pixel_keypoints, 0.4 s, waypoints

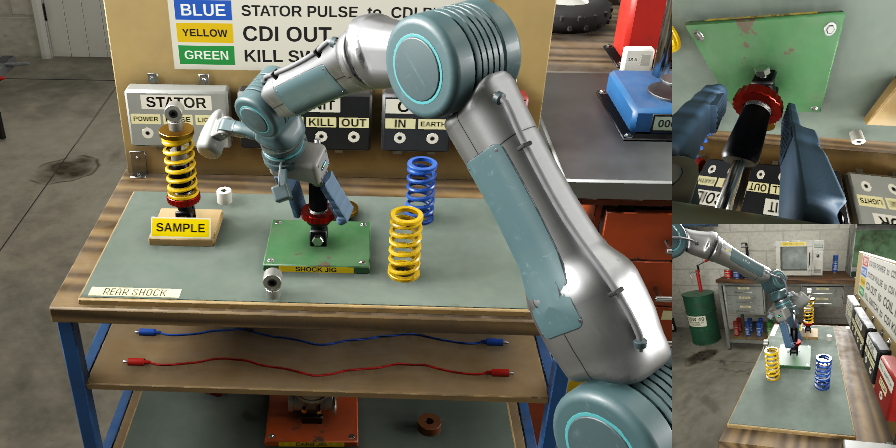R -56 -28 1374, 15 58 80, -93 -20 31, 66. Base. Camera 777, 0 -85 -52

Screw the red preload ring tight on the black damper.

R467412485489477503436484472 B500500500
